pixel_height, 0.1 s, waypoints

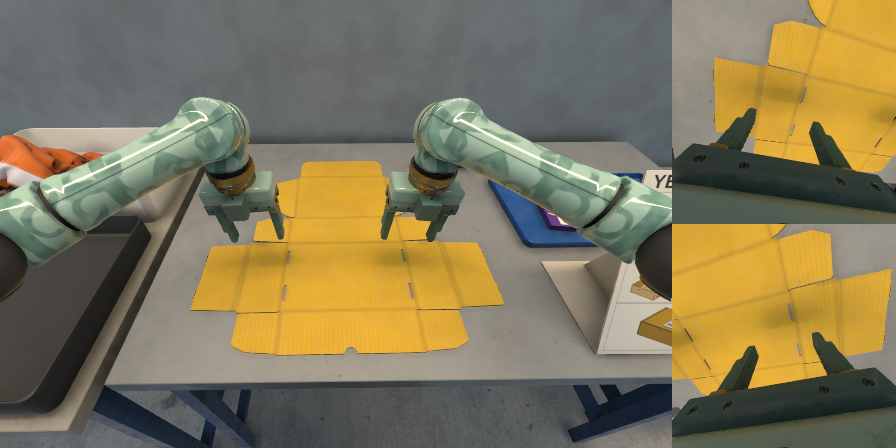R 133 416 381, -9 100 2, 100 9 1, 76. L -145 414 379, 8 100 2, 100 -8 2, 75. Base. Head 0 46. Camera 517, 0 72 70, 100 0 0

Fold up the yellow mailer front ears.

R427275081499500503504 L237276082498500493507 B500500500 E499501
